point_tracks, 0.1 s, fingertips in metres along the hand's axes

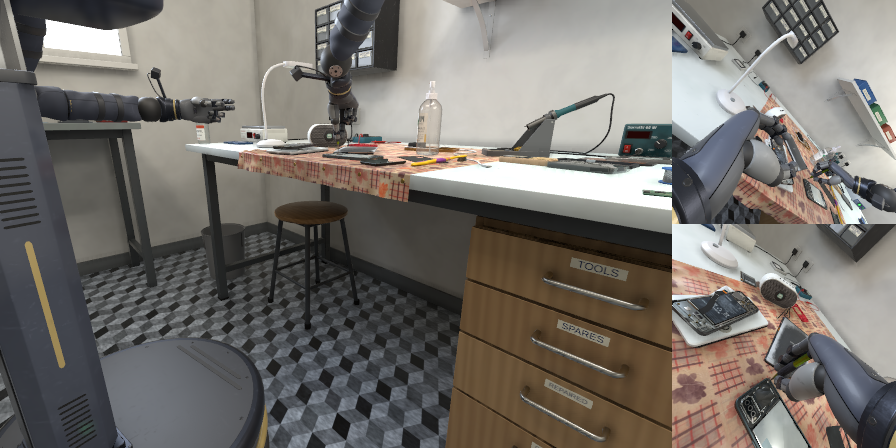R 6 -251 965, 3 89 46, 15 -46 88, 3, tips 15 38 124, 24 58 126, 6 54 123, -10 43 55, -22 42 51. L -338 -366 1042, 95 9 -31, -33 28 -90, 35, tips 15 -22 124, 24 -72 125, 6 -72 125, -10 -40 66, -22 -39 59. Base. Camera 856, 0 -96 -29
0: (336.1, 89.5, 0.910)
1: (336.5, 135.6, 0.955)
2: (337.7, 133.8, 0.975)
3 thumb: (0.015, 0.038, 0.124)
4 index: (0.024, 0.058, 0.126)
5 middle: (0.006, 0.054, 0.123)
6 ring: (-0.010, 0.043, 0.055)
7 little: (-0.022, 0.042, 0.051)
10: (192.7, 104.2, 1.079)
11: (218.9, 103.1, 1.017)
12: (230.0, 103.8, 1.066)
13 thumb: (0.015, -0.022, 0.124)
14 index: (0.024, -0.072, 0.125)
15 middle: (0.006, -0.072, 0.125)
16 ring: (-0.010, -0.040, 0.066)
17 little: (-0.022, -0.039, 0.059)
base: (0.000, 0.000, 0.000)

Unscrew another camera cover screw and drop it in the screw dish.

0: (338.4, 94.0, 0.912)
1: (337.7, 139.6, 0.958)
2: (337.4, 138.0, 0.976)
3 thumb: (0.017, 0.055, 0.117)
4 index: (0.022, 0.048, 0.122)
5 middle: (0.006, 0.050, 0.121)
10: (193.4, 104.6, 1.081)
11: (219.6, 103.5, 1.019)
12: (230.6, 104.3, 1.068)
13 thumb: (0.016, -0.022, 0.124)
14 index: (0.024, -0.071, 0.125)
17 little: (-0.021, -0.039, 0.059)
